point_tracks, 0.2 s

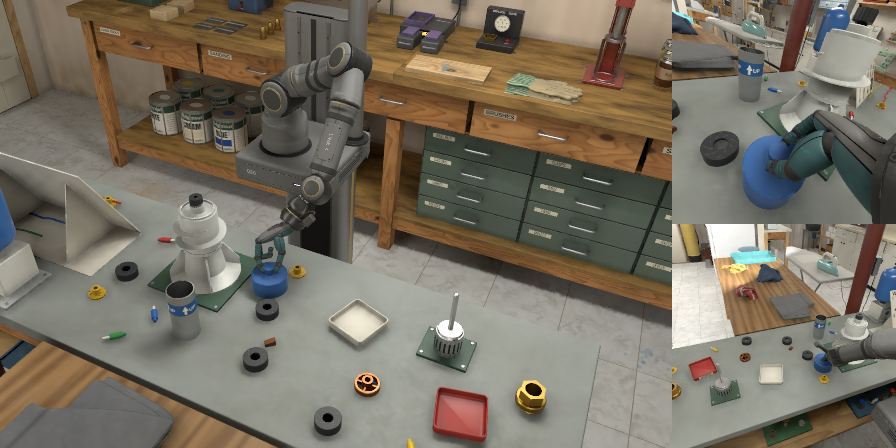R -159 105 1463, -3 99 11, -100 -3 1, 9, tips 13 23 105, 13 53 105, 5 37 55. Base. Camera 1014, 2 -80 -60
0: (268.7, 217.0, 1.449)
1: (273.8, 267.8, 1.462)
2: (261.4, 267.4, 1.463)
3: (0.013, 0.023, 0.105)
4: (0.013, 0.053, 0.105)
5: (0.005, 0.037, 0.055)
base: (0.000, 0.000, 0.000)

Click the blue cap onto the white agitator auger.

0: (268.2, 212.0, 1.440)
1: (271.4, 263.2, 1.453)
2: (262.9, 262.9, 1.453)
3: (0.015, 0.031, 0.103)
4: (0.014, 0.045, 0.103)
5: (0.005, 0.038, 0.053)
